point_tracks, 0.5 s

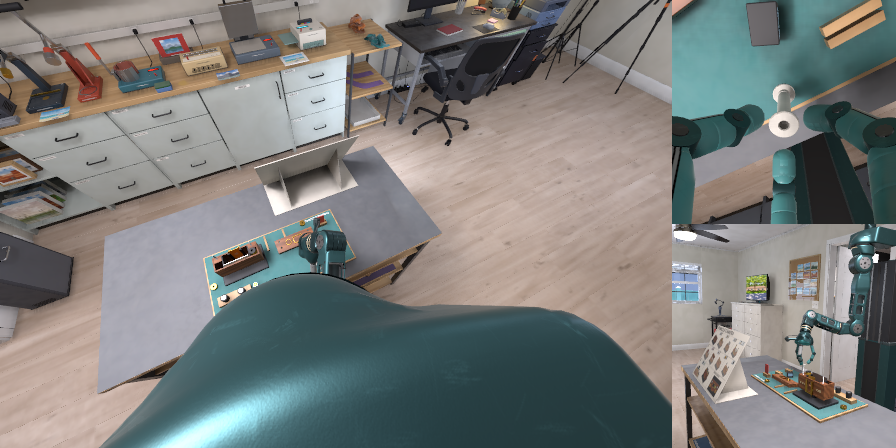R -70 130 805, 0 50 87, 83 48 -28, 35, tips 0 -26 153, 22 13 152, -22 13 152. Base. Camera 858, 0 -50 -87
0: (312.5, 245.5, 0.700)
1: (309.4, 255.2, 0.812)
2: (321.7, 263.2, 0.797)
3: (0.000, -0.026, 0.153)
4: (0.022, 0.013, 0.152)
5: (-0.022, 0.013, 0.152)
base: (0.000, 0.000, 0.000)

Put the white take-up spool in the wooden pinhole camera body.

0: (313.1, 248.4, 0.720)
1: (311.2, 258.1, 0.830)
2: (320.7, 264.4, 0.818)
3: (0.000, -0.018, 0.153)
4: (0.017, 0.010, 0.152)
5: (-0.017, 0.010, 0.152)
